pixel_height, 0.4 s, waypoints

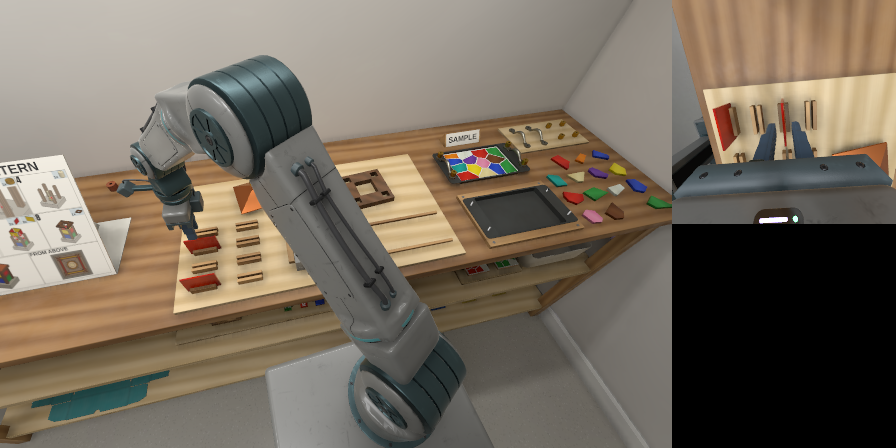R -348 579 439, -9 100 -2, -23 0 97, 22. Camera 682, 0 78 62, 100 0 0

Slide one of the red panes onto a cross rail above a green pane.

R197240062499500499500
